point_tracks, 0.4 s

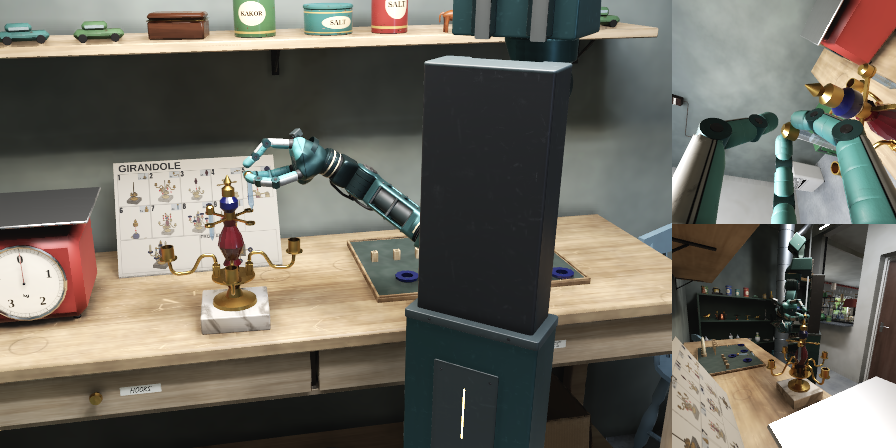R -177 -109 1521, -96 21 -19, 15 95 28, 18, tips 0 -16 151, 15 9 153, -16 9 152. Base. Camera 761, -1 -94 -34
0: (305.7, 159.1, 1.544)
1: (248.1, 161.5, 1.516)
2: (251.4, 179.1, 1.527)
3: (0.000, -0.016, 0.151)
4: (0.015, 0.009, 0.153)
5: (-0.016, 0.009, 0.152)
base: (0.000, 0.000, 0.000)

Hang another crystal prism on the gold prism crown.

0: (305.6, 167.8, 1.547)
1: (248.8, 173.5, 1.520)
2: (250.7, 184.0, 1.526)
4: (0.010, 0.006, 0.151)
5: (-0.012, 0.007, 0.151)
